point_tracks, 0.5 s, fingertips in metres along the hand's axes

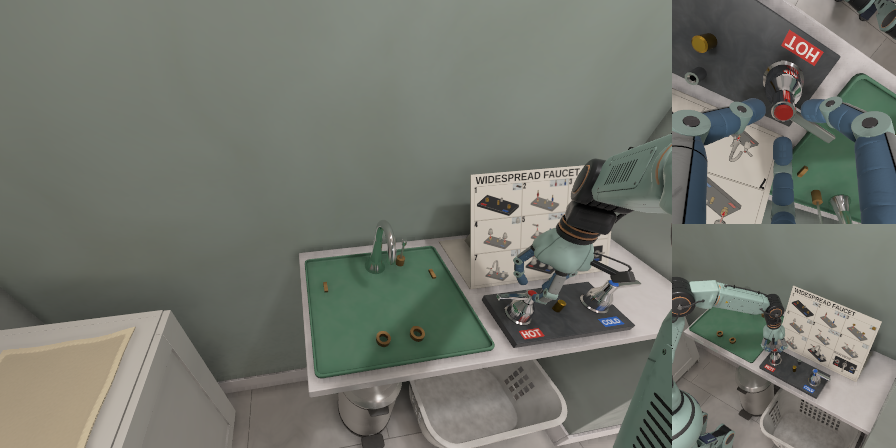R 430 136 594, 0 78 63, -99 9 -11, 34, tips 0 -26 146, 21 13 146, -22 11 146. Base. Camera 604, 0 -78 -63
0: (564.6, 245.5, 0.519)
1: (546.8, 284.7, 0.597)
2: (523.9, 287.7, 0.591)
3 thumb: (0.000, -0.026, 0.146)
4 index: (0.021, 0.013, 0.146)
5 middle: (-0.022, 0.011, 0.146)
base: (0.000, 0.000, 0.000)

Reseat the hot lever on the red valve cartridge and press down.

0: (561.6, 249.7, 0.526)
1: (546.0, 288.6, 0.603)
2: (520.2, 290.2, 0.600)
3 thumb: (0.000, -0.027, 0.146)
4 index: (0.023, 0.014, 0.146)
5 middle: (-0.024, 0.013, 0.146)
